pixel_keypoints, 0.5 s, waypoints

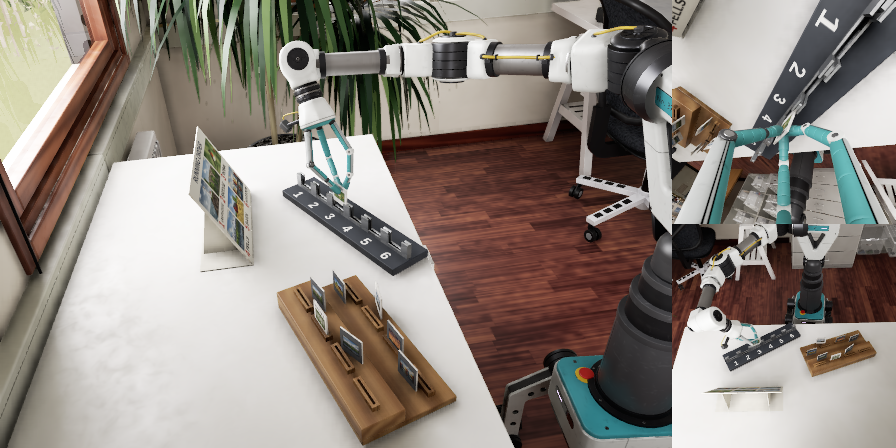R 10 -81 1265, 32 93 15, 78 -35 52, 0, tips 0 -8 200, 5 3 199, -5 3 199. Camera 744, -5 -82 -57

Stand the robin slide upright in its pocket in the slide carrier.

R483378514498455506507449509t499514495i492487495m510488494
